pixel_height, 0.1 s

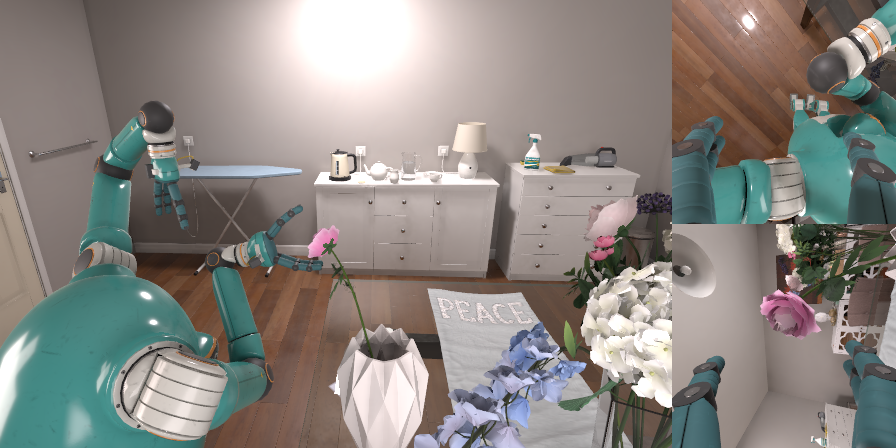R -78 360 891, 95 -28 -9, 28 96 -6, 126, tips 0 -75 146, 12 74 146, -12 74 146. L -405 307 925, 0 100 0, 64 0 -77, 126, tips 0 75 145, 12 -74 147, -12 -74 147. Camera 726, -1 34 94, 100 2 0

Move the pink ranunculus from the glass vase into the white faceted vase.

R297236363500494500500t500500500i500500500m500500500 L172215419
